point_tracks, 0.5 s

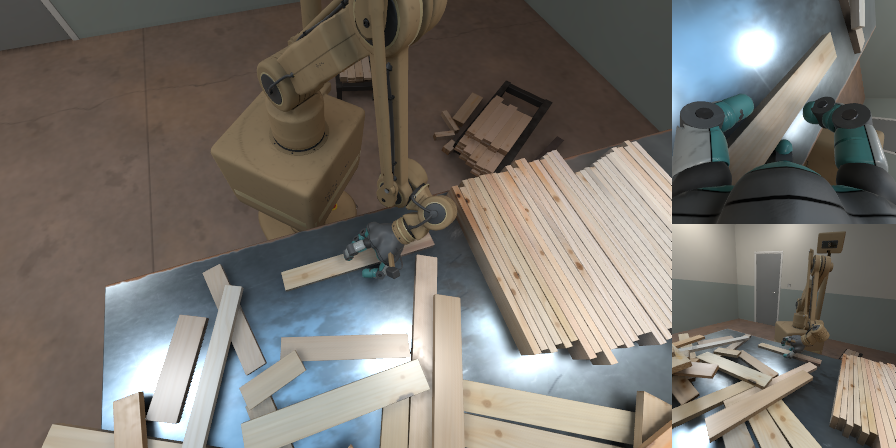R 54 80 718, -74 48 47, -56 -83 -3, 62, tips 0 -46 119, 29 17 117, -39 22 120. Camera 717, 1 -43 -90
0: (398.0, 232.7, 0.662)
1: (366.2, 269.0, 0.720)
2: (347.8, 241.6, 0.717)
3: (0.000, -0.046, 0.119)
4: (0.029, 0.017, 0.117)
5: (-0.039, 0.022, 0.120)

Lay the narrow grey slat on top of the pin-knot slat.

0: (399.3, 229.4, 0.645)
1: (368.3, 269.2, 0.703)
2: (346.2, 236.4, 0.700)
3: (0.000, -0.049, 0.119)
4: (0.041, 0.024, 0.119)
5: (-0.043, 0.025, 0.119)
